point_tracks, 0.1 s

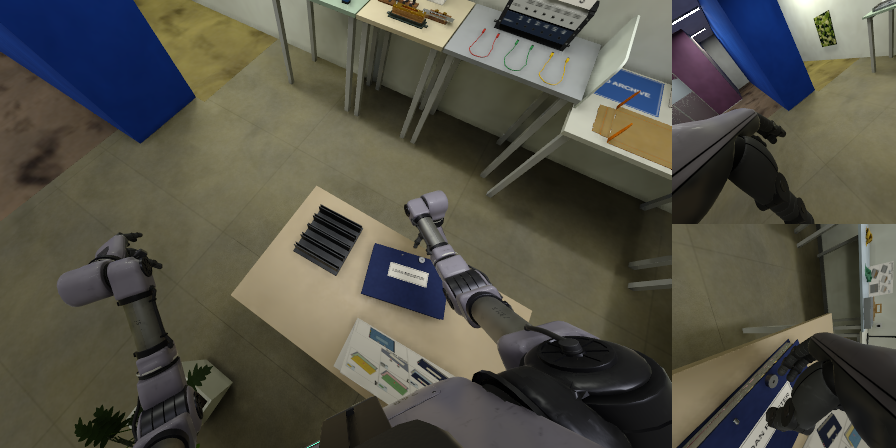R 346 96 913, -41 71 57, 91 35 21, 44, tips 15 17 124, 23 76 125, 5 77 125, -11 40 66, -27 37 59. L -556 80 671, 0 22 98, 70 70 -16, 96, tips 15 12 123, 26 -105 124, 5 -106 125, -16 -106 122, -40 -102 103. Base. Camera 1766, 0 -36 -93
0: (442.1, 225.9, 0.845)
1: (415.0, 244.4, 0.907)
2: (428.4, 249.7, 0.920)
3: (0.015, 0.017, 0.124)
4: (0.023, 0.076, 0.125)
5: (0.005, 0.077, 0.125)
6: (-0.011, 0.040, 0.066)
7: (-0.027, 0.037, 0.059)
10: (105.0, 245.3, 0.554)
11: (156.8, 264.7, 0.662)
12: (134.2, 236.4, 0.680)
13: (0.015, 0.012, 0.123)
14: (0.026, -0.105, 0.124)
15: (0.005, -0.106, 0.125)
16: (-0.016, -0.106, 0.122)
17: (-0.040, -0.102, 0.103)
base: (0.000, 0.000, 0.000)

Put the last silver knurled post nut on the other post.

0: (443.4, 228.9, 0.859)
1: (418.4, 251.1, 0.894)
2: (429.7, 254.3, 0.922)
3: (0.014, 0.017, 0.124)
4: (0.023, 0.077, 0.125)
5: (0.005, 0.076, 0.125)
6: (-0.012, 0.040, 0.066)
7: (-0.027, 0.038, 0.059)
10: (105.0, 245.4, 0.554)
11: (156.8, 264.7, 0.662)
12: (134.2, 236.4, 0.680)
